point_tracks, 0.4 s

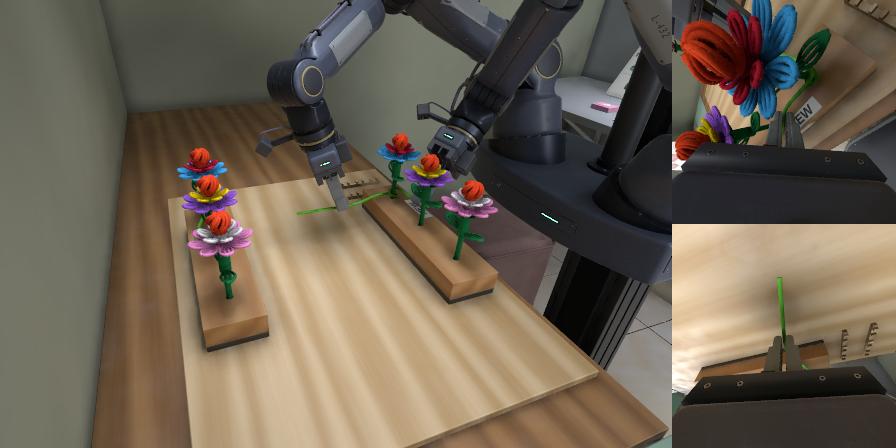R 9 -40 754, 31 78 54, -14 -53 84, 5. L 151 -45 753, -55 84 2, 37 22 90, 5. Base. Camera 432, 2 -85 -53
0: (317.6, 142.0, 0.689)
1: (340.8, 204.3, 0.744)
2: (338.7, 197.7, 0.765)
10: (455.7, 142.0, 0.751)
11: (420.1, 199.6, 0.764)
12: (417.6, 195.9, 0.742)
base: (0.000, 0.000, 0.000)

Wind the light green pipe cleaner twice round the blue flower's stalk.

0: (311.4, 126.1, 0.769)
1: (332.1, 186.3, 0.808)
2: (335.3, 181.9, 0.824)
10: (455.6, 141.9, 0.751)
11: (419.8, 199.2, 0.763)
12: (417.7, 196.1, 0.744)
